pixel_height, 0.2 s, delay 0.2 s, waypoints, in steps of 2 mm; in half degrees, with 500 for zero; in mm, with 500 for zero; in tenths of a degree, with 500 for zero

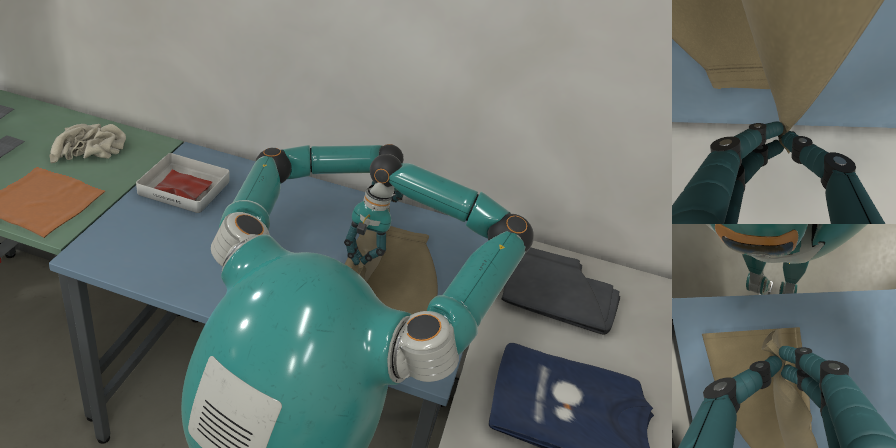R 152 1063 1296, -14 99 -9, -93 -10 35, 0, tips 0 -11 145, 12 2 147, -12 3 146. L 252 1148 1696, 12 83 54, -95 -6 30, 0, tips 0 6 146, 12 -9 147, -12 -7 147. Base. Camera 2093, 5 60 80, 100 -9 0

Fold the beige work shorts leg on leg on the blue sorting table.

R346243528498499494500t500514493i500487493m500489494 L381186480498503496500t500490495i500506497m500508496 B500500500
